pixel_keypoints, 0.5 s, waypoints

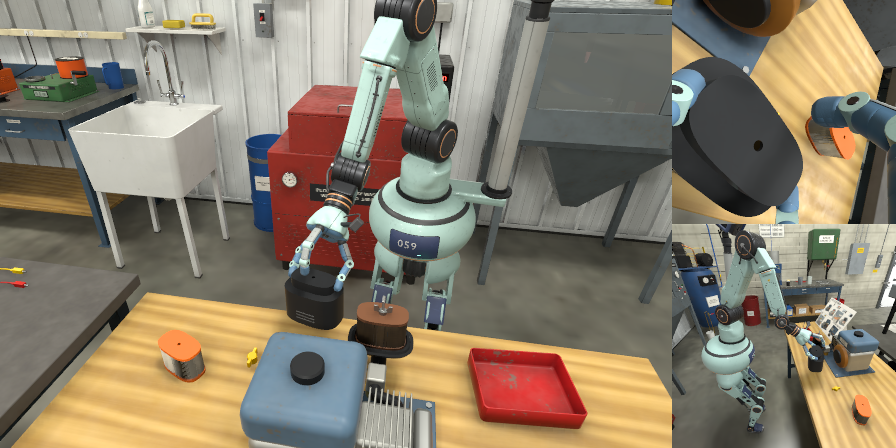R -53 105 875, -35 89 -29, -92 -38 -8, 85, tips 0 -62 146, 24 14 143, -52 33 146. Base. Camera 740, 1 -86 -51

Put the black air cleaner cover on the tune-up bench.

R487543542485629547448606550t500516500i499499500m517480498
